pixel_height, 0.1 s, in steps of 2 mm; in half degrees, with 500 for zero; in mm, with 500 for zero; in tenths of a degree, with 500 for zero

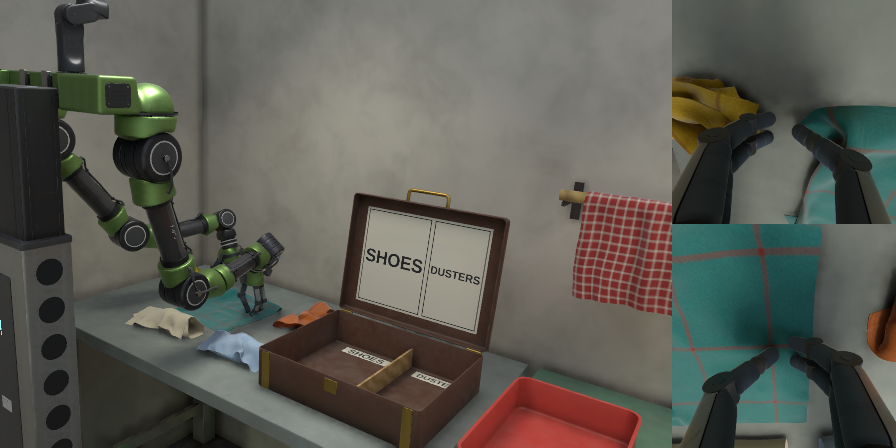R -241 723 1791, 0 100 0, 81 0 -58, 10, tips 0 -14 145, 12 13 147, -12 13 147. L -380 717 2022, -25 95 18, 77 31 -55, 18, tips 0 17 144, 12 -17 146, -12 -18 146. Base. Camera 1532, 1 23 97, 100 -5 0

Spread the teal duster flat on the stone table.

R250311400500500500501t500500500i500500500m500501500 L221284403502500503501t500500501i500501500m500501500 B500500500
